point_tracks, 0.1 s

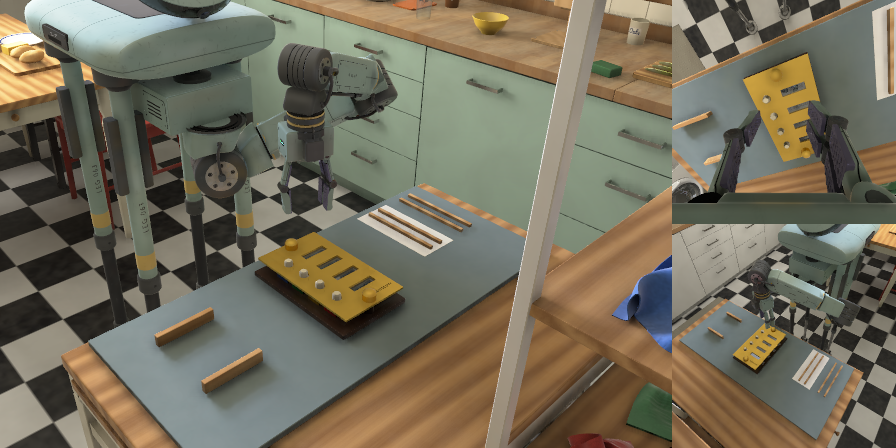R -53 -43 1190, -2 85 53, 93 -18 32, 60. Base. Camera 770, 1 -85 -53
0: (304.8, 138.0, 1.126)
1: (284.0, 203.0, 1.177)
2: (325.9, 195.4, 1.203)
base: (0.000, 0.000, 0.000)

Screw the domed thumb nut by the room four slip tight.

done
